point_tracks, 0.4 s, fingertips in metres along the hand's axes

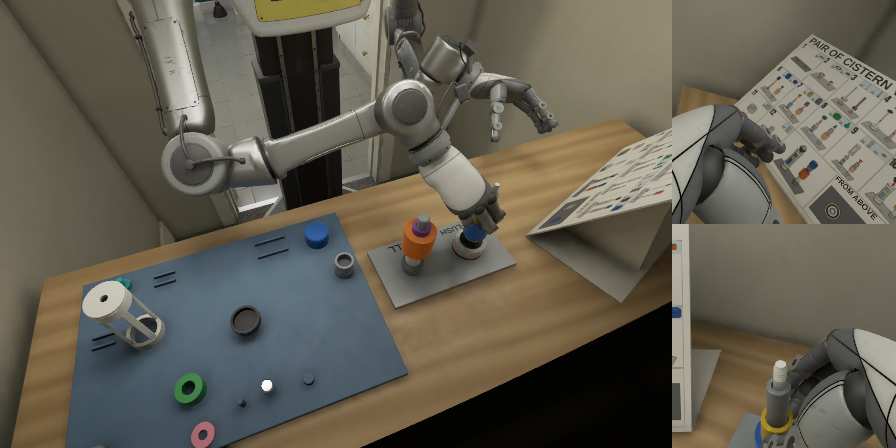R 254 -22 605, 51 39 76, 33 73 -60, 22, tips 15 31 134, 26 70 135, 7 69 135, -11 47 60. L 392 -198 728, 25 95 -17, -96 23 -13, 104, tips 9 10 133, 25 -112 135, 6 -113 135, -11 -113 131. Base. Camera 600, -3 -61 -79
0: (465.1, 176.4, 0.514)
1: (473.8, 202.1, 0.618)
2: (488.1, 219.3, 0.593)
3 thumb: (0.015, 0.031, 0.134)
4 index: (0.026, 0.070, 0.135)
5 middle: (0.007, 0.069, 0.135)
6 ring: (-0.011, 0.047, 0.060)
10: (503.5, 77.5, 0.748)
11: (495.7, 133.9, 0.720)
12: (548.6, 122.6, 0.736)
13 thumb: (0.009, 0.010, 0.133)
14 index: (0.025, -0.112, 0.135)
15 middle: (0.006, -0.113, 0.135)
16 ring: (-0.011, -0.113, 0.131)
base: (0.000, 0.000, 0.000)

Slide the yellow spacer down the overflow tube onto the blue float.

0: (465.2, 176.2, 0.514)
1: (473.6, 201.6, 0.618)
2: (488.4, 219.6, 0.592)
3 thumb: (0.015, 0.030, 0.134)
4 index: (0.026, 0.071, 0.135)
5 middle: (0.007, 0.070, 0.135)
15 middle: (0.007, -0.113, 0.135)
